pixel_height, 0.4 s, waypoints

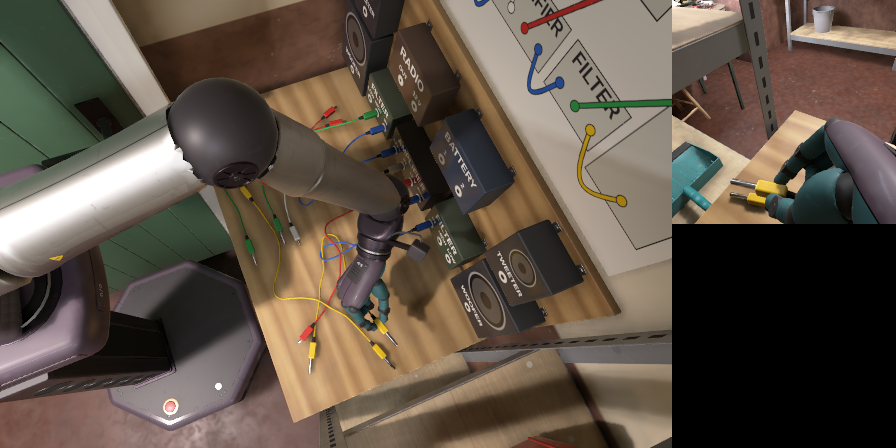R 105 789 67, 40 76 -51, -79 1 -61, 1, tips 16 35 124, 16 58 126, 6 45 63, -10 43 56, -22 41 51. Base. Camera 892, 4 95 30, 100 -4 0

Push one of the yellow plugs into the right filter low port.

R385310159499475500499t501511497i502490497m500500500r500500500l501499501 B500500500
